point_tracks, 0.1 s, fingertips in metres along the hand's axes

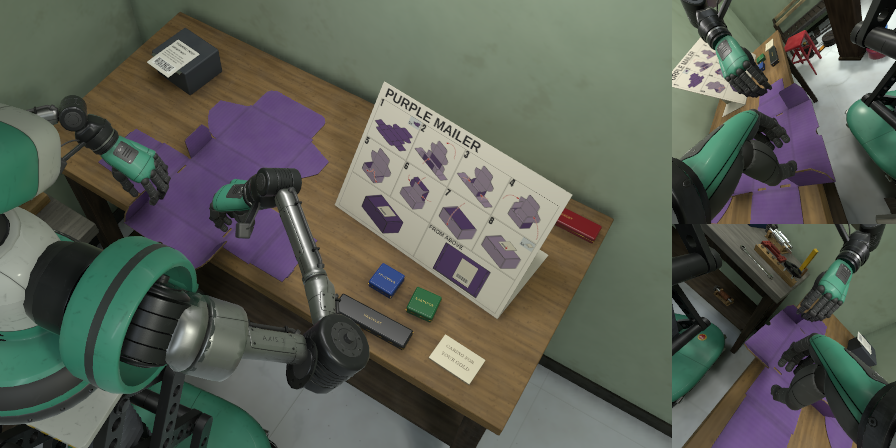R -200 9 1435, 0 54 84, -91 -35 23, 30, tips 15 24 124, 21 69 125, 4 69 125, -13 69 122, -28 72 109. L -393 -59 1480, 1 54 84, -93 -29 20, 29, tips 15 -25 124, 21 -69 125, 4 -69 125, -12 -70 122, -27 -72 109. Base. Camera 2103, 0 -54 -84
0: (226.2, 192.3, 1.334)
1: (245.2, 231.8, 1.429)
2: (223.2, 223.1, 1.440)
3 thumb: (0.015, 0.024, 0.124)
4 index: (0.021, 0.069, 0.125)
5 middle: (0.004, 0.069, 0.125)
6 ring: (-0.013, 0.069, 0.122)
7 little: (-0.028, 0.072, 0.109)
10: (127.8, 158.2, 1.379)
11: (132.0, 190.7, 1.485)
12: (153.3, 197.6, 1.475)
13 thumb: (0.015, -0.025, 0.124)
14 index: (0.021, -0.069, 0.125)
15 middle: (0.004, -0.069, 0.125)
16 ring: (-0.012, -0.070, 0.122)
17 little: (-0.027, -0.072, 0.109)
base: (0.000, 0.000, 0.000)

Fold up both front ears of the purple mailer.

0: (226.2, 191.7, 1.332)
1: (245.1, 231.5, 1.427)
2: (223.0, 222.8, 1.438)
4 index: (0.021, 0.068, 0.125)
6 ring: (-0.013, 0.070, 0.122)
10: (127.7, 157.6, 1.378)
11: (131.8, 190.3, 1.484)
12: (153.1, 197.2, 1.474)
13 thumb: (0.015, -0.024, 0.124)
17 little: (-0.027, -0.071, 0.109)
